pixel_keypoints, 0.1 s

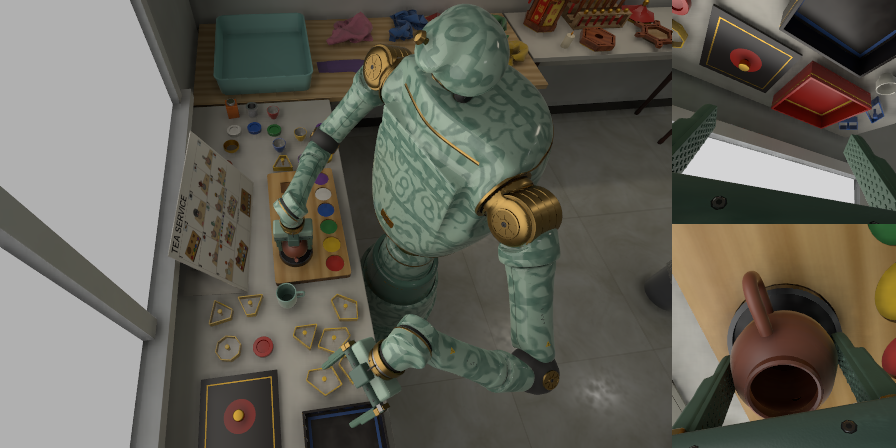R -127 67 1164, -4 53 85, 100 -5 8, 79. L 12 341 761, -60 64 47, 47 76 -44, 110. Base. Camera 1095, 4 -52 -85

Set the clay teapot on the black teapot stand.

R456503507444534506473532506 L544707500 B500500500
